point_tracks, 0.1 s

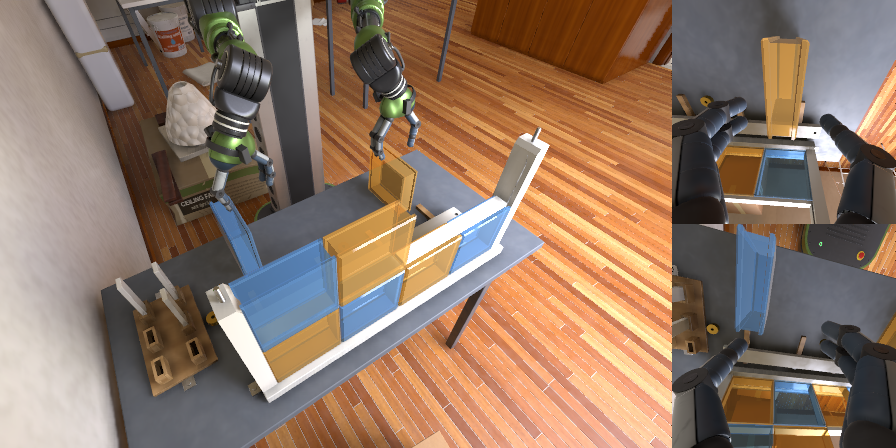R -186 -70 716, 6 62 78, 65 -62 44, 82, tips 0 -50 145, 12 49 147, -12 49 147. L 154 -199 877, 7 76 65, 87 -36 33, 81, tips 0 49 145, 12 -48 147, -12 -49 147. Base. Camera 706, -3 -67 -74
0: (229.6, 144.3, 0.622)
1: (228.1, 204.1, 0.694)
2: (264.8, 176.3, 0.738)
3: (0.000, -0.050, 0.145)
4: (0.012, 0.049, 0.147)
5: (-0.012, 0.049, 0.147)
10: (396.8, 100.0, 0.799)
11: (409.9, 140.7, 0.893)
12: (378.2, 151.6, 0.860)
13: (0.000, 0.049, 0.145)
14: (0.012, -0.048, 0.147)
15: (-0.012, -0.049, 0.147)
base: (0.000, 0.000, 0.000)

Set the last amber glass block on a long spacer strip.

0: (210.1, 157.4, 0.653)
1: (207.0, 211.7, 0.726)
2: (248.9, 189.8, 0.763)
3: (0.000, -0.051, 0.145)
10: (393.7, 104.4, 0.805)
11: (407.3, 143.8, 0.900)
12: (376.5, 155.9, 0.865)
13: (0.000, 0.050, 0.145)
